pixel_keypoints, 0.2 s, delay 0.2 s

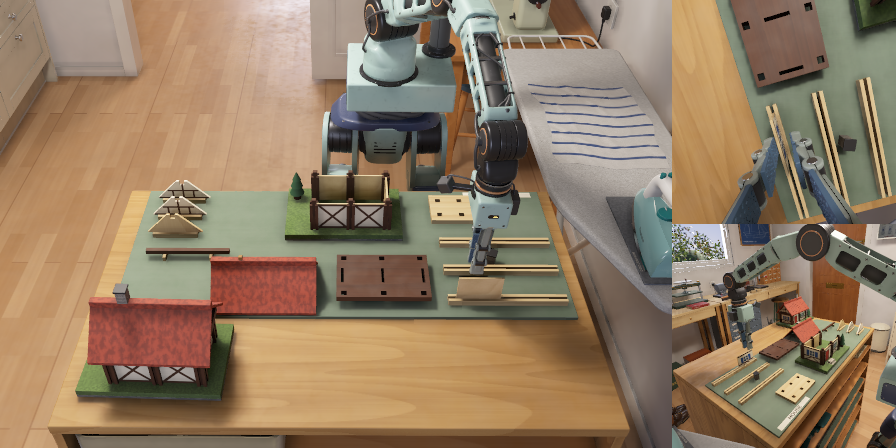R 271 68 1366, -2 74 67, 2 -67 74, 20. Base. Camera 1069, 0 -75 -66

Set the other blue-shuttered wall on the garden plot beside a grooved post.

R656494500647574500644552500 B500500500
